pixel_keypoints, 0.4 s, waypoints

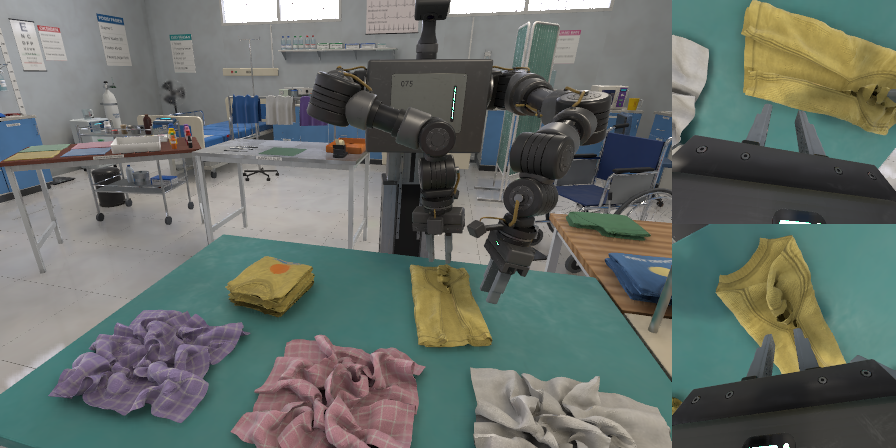R 249 78 897, 13 92 36, 90 4 -44, 28. L 316 139 769, -21 90 38, 6 -37 93, 34. Base. Camera 1277, 0 -93 -37

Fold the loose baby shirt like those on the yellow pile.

R606481529595549521614549536 L674522500 B500500500
